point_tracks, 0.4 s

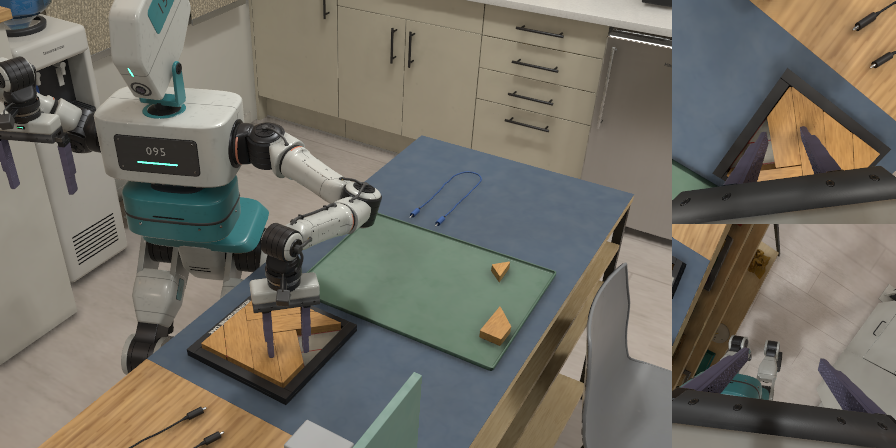R -645 -86 1706, 1 83 55, -98 -10 17, 128. L -97 250 1573, 1 84 55, -98 12 -16, 59. Base. Camera 1120, -1 -83 -55
0: (29.6, 134.9, 1.640)
1: (73.2, 186.7, 1.694)
2: (11.5, 180.8, 1.718)
10: (284.3, 300.0, 1.507)
11: (267.8, 349.0, 1.567)
12: (306.4, 343.4, 1.579)
base: (0.000, 0.000, 0.000)

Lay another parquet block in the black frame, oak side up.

10: (289.2, 291.7, 1.500)
11: (272.2, 341.0, 1.560)
12: (311.2, 336.1, 1.571)
